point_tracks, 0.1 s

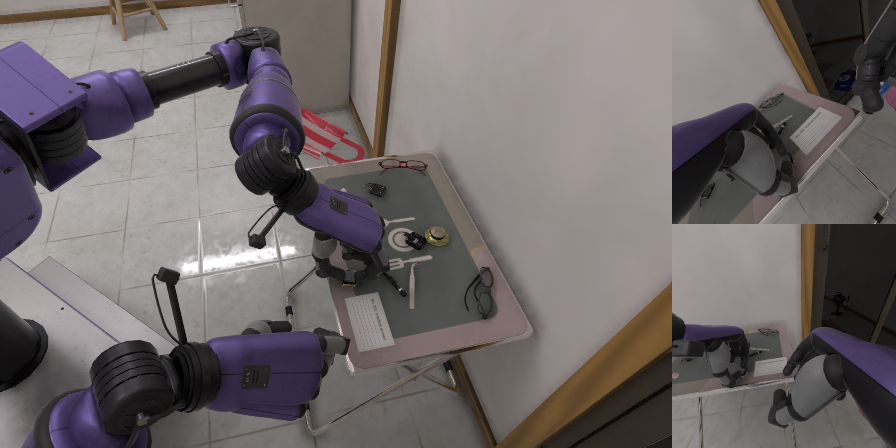R -61 201 821, 14 2 99, 98 14 -14, 19, tips 29 50 196, 29 115 198, 11 76 130, -17 70 115, -38 68 104. L 32 119 985, 3 68 74, -100 -2 6, 4, tips 29 -60 196, 31 -102 198, 11 -79 110, -18 -74 98, -39 -73 89. Camera 844, 0 -65 -76
0: (286.2, 347.4, 0.702)
1: (291.9, 328.6, 0.824)
2: (312.3, 332.2, 0.819)
3: (0.029, 0.050, 0.196)
4: (0.029, 0.115, 0.198)
5: (0.011, 0.076, 0.130)
6: (-0.017, 0.070, 0.115)
7: (-0.038, 0.068, 0.104)
10: (348.8, 241.4, 0.897)
11: (343.6, 275.8, 0.986)
12: (354.5, 276.1, 0.984)
13: (0.029, -0.060, 0.196)
14: (0.031, -0.102, 0.198)
15: (0.011, -0.079, 0.110)
16: (-0.018, -0.074, 0.098)
17: (-0.039, -0.073, 0.089)

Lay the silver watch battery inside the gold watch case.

0: (286.3, 347.4, 0.702)
1: (291.9, 328.6, 0.824)
2: (312.4, 332.2, 0.819)
3: (0.030, 0.049, 0.196)
4: (0.029, 0.114, 0.198)
5: (0.010, 0.077, 0.130)
7: (-0.037, 0.068, 0.104)
10: (348.7, 241.4, 0.897)
11: (344.5, 275.8, 0.986)
12: (353.5, 276.0, 0.985)
13: (0.029, -0.064, 0.194)
14: (0.031, -0.099, 0.197)
16: (-0.018, -0.075, 0.098)
17: (-0.038, -0.072, 0.089)
